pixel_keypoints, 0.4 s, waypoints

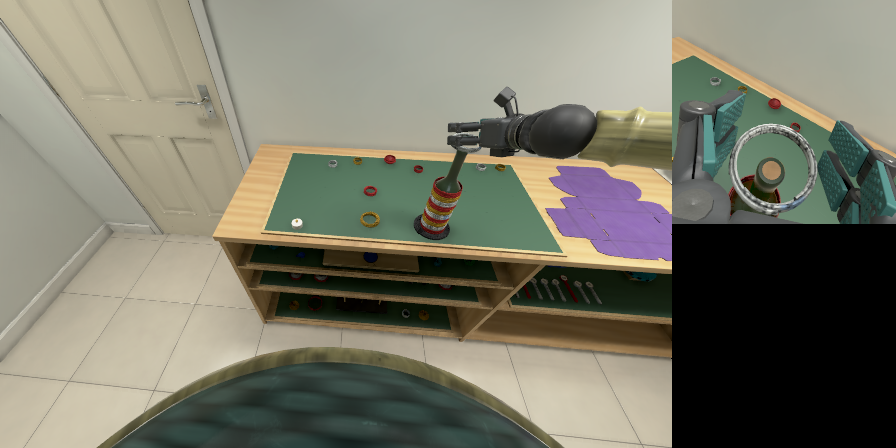R 330 -230 646, -20 -33 92, 97 -17 15, 77. Base. Camera 687, 0 -67 -74

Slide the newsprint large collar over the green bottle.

R655403586606399574637393571 B500500500
